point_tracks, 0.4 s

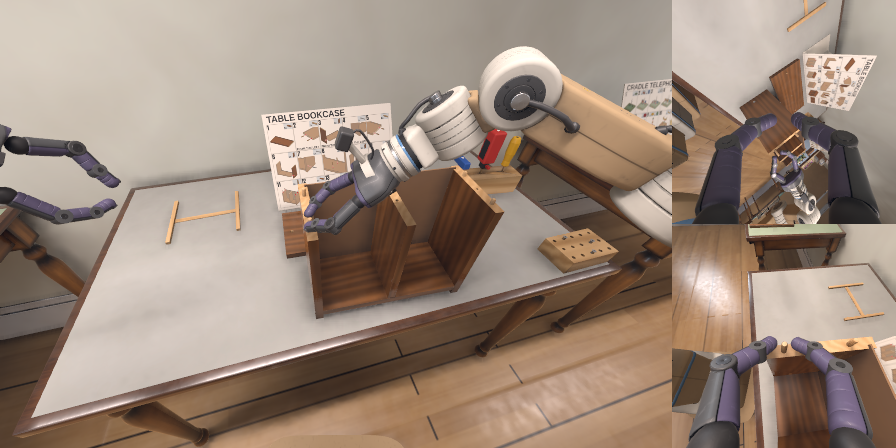R -38 -10 426, -77 48 41, -7 -70 71, 15, tips 0 -16 145, 0 16 147. L -328 -46 376, 42 17 89, 0 -98 19, 16, tips 0 16 146, 0 -16 146. Base. Head 0 44. Camera 588, 0 -72 -70
0: (373.1, 175.5, 0.377)
1: (311.1, 224.8, 0.414)
2: (311.1, 209.7, 0.439)
3: (0.000, -0.016, 0.145)
4: (0.000, 0.016, 0.147)
10: (-36.7, 158.1, 0.269)
11: (106.4, 179.0, 0.380)
12: (102.3, 203.2, 0.373)
13: (0.000, 0.016, 0.146)
14: (0.000, -0.016, 0.146)
base: (0.000, 0.000, 0.000)
head: (-0.002, 0.767)

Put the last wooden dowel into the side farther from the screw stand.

0: (373.6, 171.2, 0.372)
1: (310.8, 221.6, 0.408)
2: (310.8, 206.2, 0.434)
3: (0.000, -0.017, 0.145)
4: (0.000, 0.017, 0.147)
10: (-36.5, 157.9, 0.269)
11: (106.6, 178.8, 0.380)
12: (102.4, 203.3, 0.373)
